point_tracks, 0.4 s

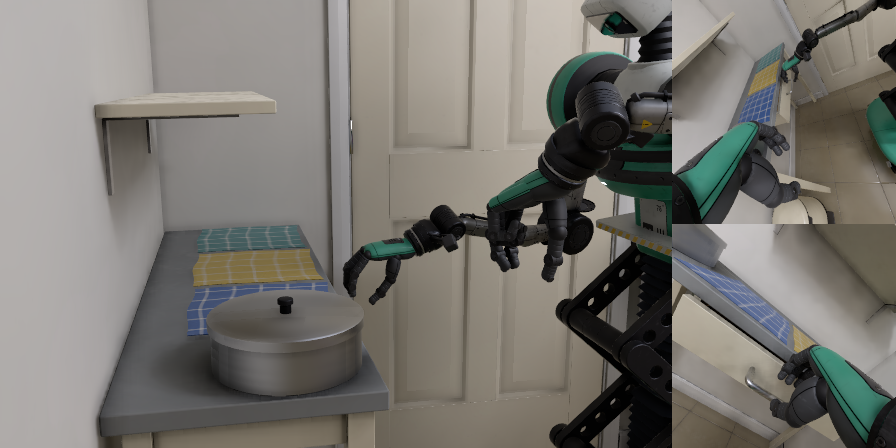R 55 139 1391, -41 91 12, -90 -37 -23, 30, tips 15 25 124, 21 69 126, 4 69 125, -12 70 122, -27 72 109. L 247 52 894, 1 98 21, 56 17 -81, 47, tips 15 -16 125, 24 -78 125, 6 -78 125, -10 -40 66, -21 -39 60. Base. Camera 1211, -2 -98 -21
0: (387.4, 238.5, 1.376)
1: (373.5, 297.1, 1.397)
2: (351.4, 288.5, 1.385)
3: (0.015, 0.025, 0.124)
4: (0.021, 0.069, 0.126)
5: (0.004, 0.069, 0.125)
6: (-0.012, 0.070, 0.122)
7: (-0.027, 0.072, 0.109)
10: (531.4, 171.0, 0.869)
11: (548.2, 269.7, 0.867)
12: (507.3, 258.4, 0.921)
13: (0.015, -0.016, 0.125)
14: (0.024, -0.078, 0.125)
15: (0.006, -0.078, 0.125)
16: (-0.010, -0.040, 0.066)
17: (-0.021, -0.039, 0.060)
base: (0.000, 0.000, 0.000)

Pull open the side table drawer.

0: (387.7, 243.9, 1.377)
1: (373.8, 302.4, 1.397)
2: (351.7, 293.8, 1.386)
3: (0.015, 0.024, 0.124)
4: (0.021, 0.068, 0.125)
6: (-0.012, 0.069, 0.122)
13: (0.015, -0.015, 0.124)
16: (-0.010, -0.041, 0.066)
17: (-0.022, -0.039, 0.060)
